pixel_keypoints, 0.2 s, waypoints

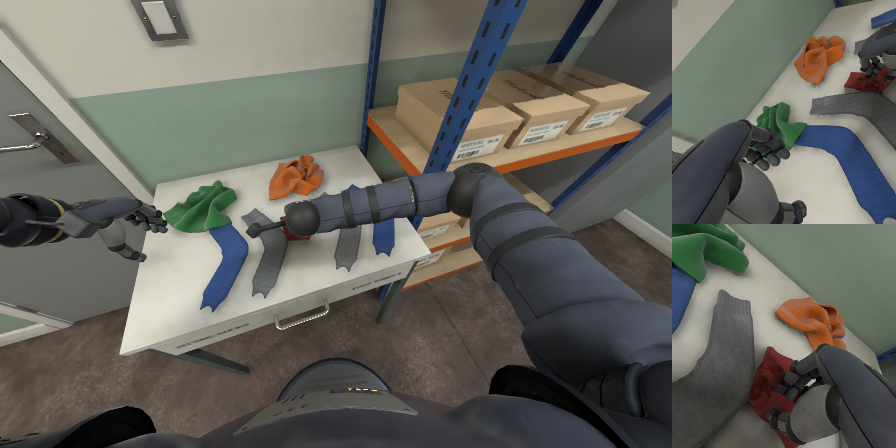R -115 19 659, -2 56 83, -31 -79 53, 14, tips 15 32 124, 21 61 126, 4 61 125, -12 60 121, -28 59 110. L -365 33 439, 0 62 79, -7 78 -62, 50, tips 15 -14 125, 21 -79 126, 3 -79 125, -13 -80 122, -28 -82 109. Base. Head -5 52. Camera 1359, 0 -62 -79

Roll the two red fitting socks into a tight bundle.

R455472506462515506460506499t500505500i501493499m500495500r500496500l500494500 L263459502304545506323504497t500501500i500500500m500500500l500500500 B500500500 E500500
